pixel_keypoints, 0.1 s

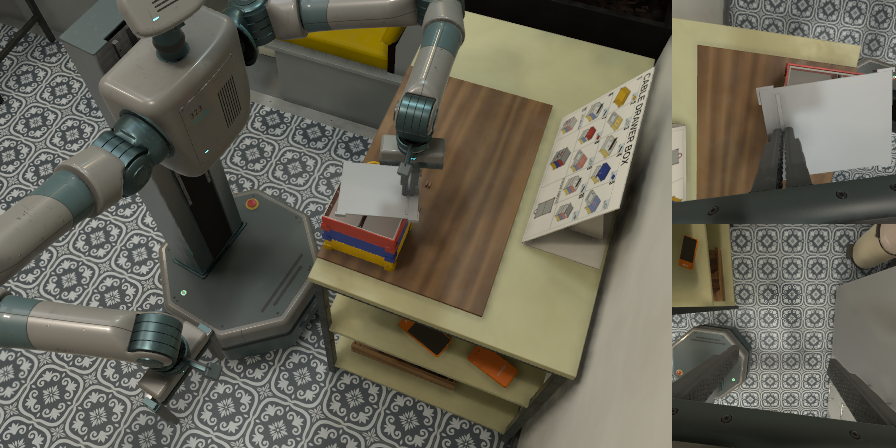R -262 301 1198, 4 49 87, -52 75 -40, 128. L 162 -78 1435, 4 49 87, -99 -8 10, 5. Base. Camera 1439, -4 -49 -87

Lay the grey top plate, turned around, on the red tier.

R343710500383689500335790500 L565411496558456497567459496 B500500500
